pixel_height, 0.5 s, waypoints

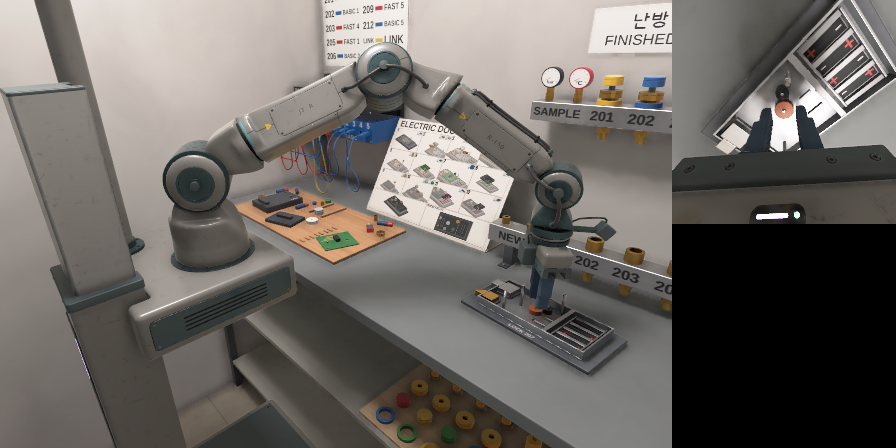R 364 463 676, 0 100 0, -11 0 -99, 27. Base. Camera 511, -2 40 92, 100 5 0

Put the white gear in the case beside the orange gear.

R500254109500494500500 B500500500
